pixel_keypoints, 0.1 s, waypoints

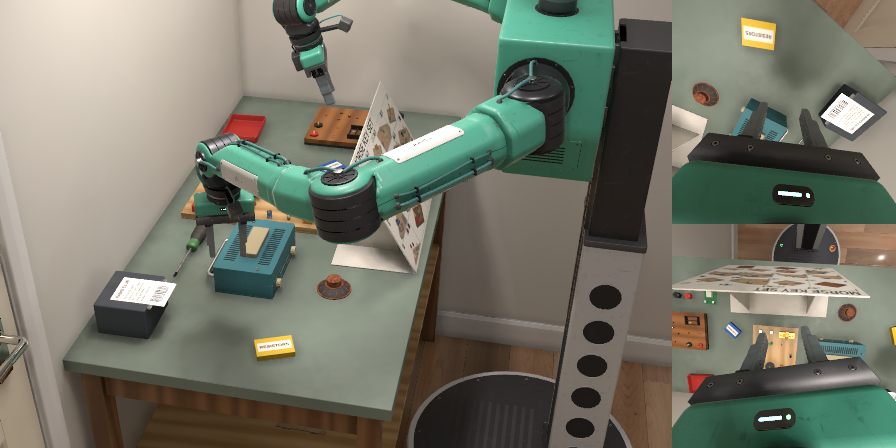R -15 -286 2054, 34 78 53, 3 55 -83, 50. L -212 48 1836, 0 84 55, -99 8 -13, 48. Base. Camera 1245, 0 -83 -55

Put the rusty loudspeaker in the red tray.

R473232500492293500493314500 L388458499374538500409534500 B500484569
